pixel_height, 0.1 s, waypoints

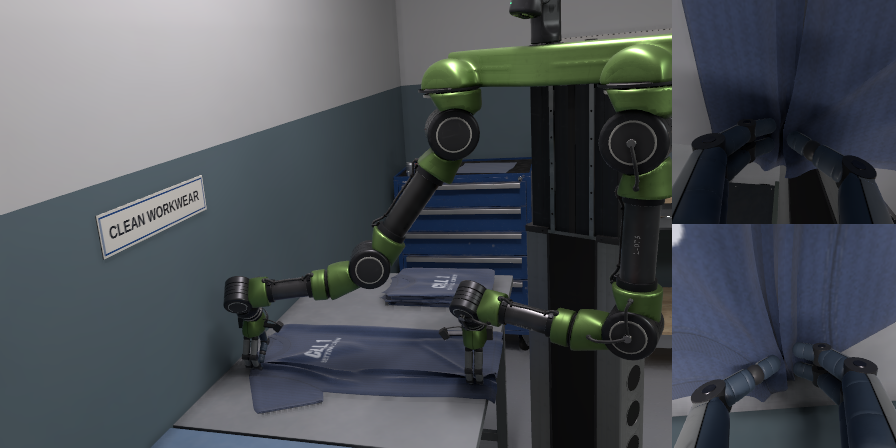R -282 791 1666, -2 100 0, -31 0 -95, 12, tips 0 -12 139, 12 17 143, -12 16 143. L 272 790 1485, 0 100 0, 31 0 95, 12, tips 0 12 139, 12 -17 143, -12 -17 143. Base. Camera 805, -2 25 97, 100 9 0

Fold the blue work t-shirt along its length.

R259361014500500501488t500506499i500493498m500493498 L476375015500500500488t500495499i500507498m500507498 B500500501
